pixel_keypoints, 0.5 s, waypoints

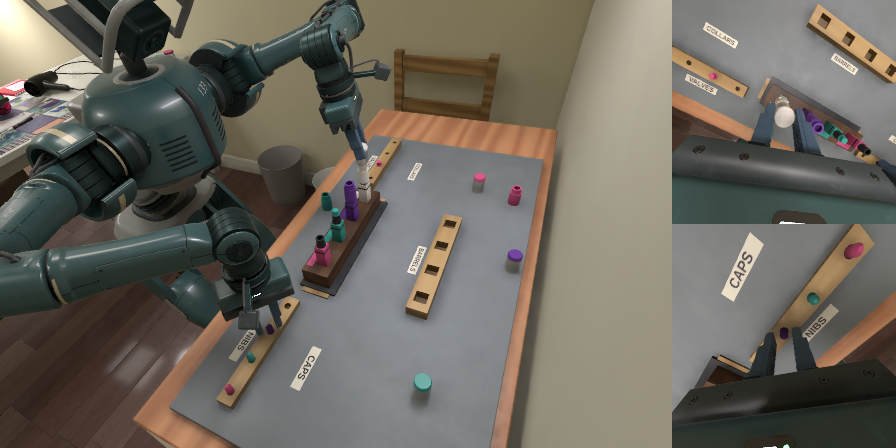R -117 168 659, 10 73 67, -91 34 -24, 23. L 50 -152 784, 36 71 61, -16 69 -71, 24. Base. Camera 604, -11 -73 -67

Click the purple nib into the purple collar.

R416585511438646505427653513 L504315511523401515525388505 B500500500
